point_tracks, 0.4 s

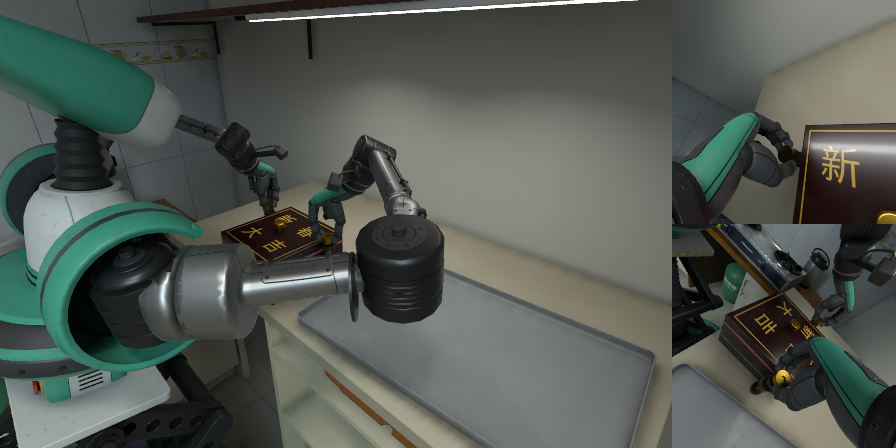R -18 27 844, 3 89 45, -82 -23 52, 19, tips 15 30 124, 24 62 126, 6 65 125, -10 40 60, -21 40 54. L -176 -51 1011, 3 89 45, -24 45 -86, 18, tips 16 -29 124, 25 -62 126, 6 -63 125, -10 -40 61, -21 -40 55. Base. Camera 529, -3 -89 -46
0: (324.4, 183.5, 0.790)
1: (334.1, 237.6, 0.834)
2: (319.6, 233.1, 0.854)
3: (0.015, 0.030, 0.124)
4: (0.024, 0.062, 0.126)
5: (0.006, 0.065, 0.125)
6: (-0.010, 0.040, 0.060)
7: (-0.021, 0.040, 0.054)
10: (261.9, 159.1, 0.957)
11: (264.5, 206.6, 0.994)
12: (270.2, 200.6, 1.028)
13: (0.016, -0.029, 0.124)
14: (0.025, -0.062, 0.126)
15: (0.006, -0.063, 0.125)
16: (-0.010, -0.040, 0.061)
17: (-0.021, -0.040, 0.055)
base: (0.000, 0.000, 0.000)

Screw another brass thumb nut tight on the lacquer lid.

0: (323.7, 183.4, 0.790)
1: (326.6, 237.8, 0.834)
2: (325.3, 232.8, 0.854)
3: (0.018, 0.055, 0.114)
4: (0.021, 0.050, 0.121)
5: (0.005, 0.051, 0.119)
6: (-0.010, 0.041, 0.057)
7: (-0.021, 0.042, 0.051)
10: (261.1, 158.7, 0.958)
11: (262.7, 204.2, 1.007)
12: (271.1, 202.1, 1.017)
13: (0.017, -0.055, 0.114)
14: (0.022, -0.047, 0.121)
15: (0.005, -0.050, 0.120)
16: (-0.010, -0.041, 0.057)
17: (-0.021, -0.041, 0.053)
